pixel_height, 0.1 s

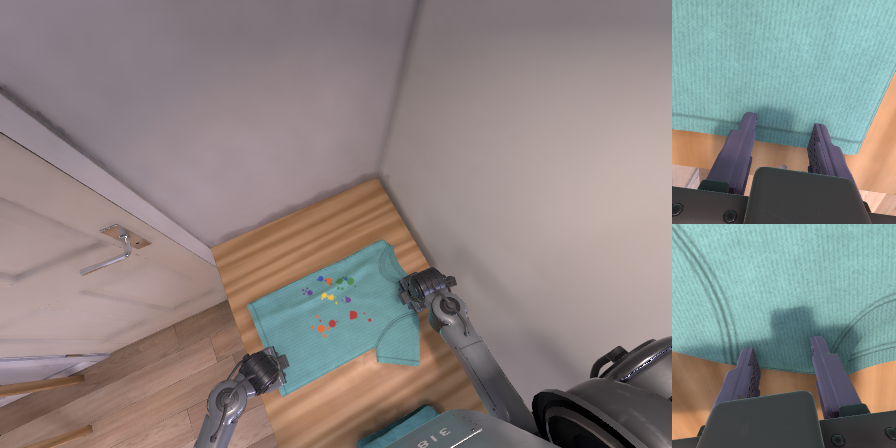R 218 933 127, 0 100 0, -43 0 90, 47. L -165 934 -62, 0 100 0, 43 0 -90, 47. Base. Camera 959, 0 93 36, 100 0 0

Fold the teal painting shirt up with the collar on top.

R407296020 L276365019500500500500
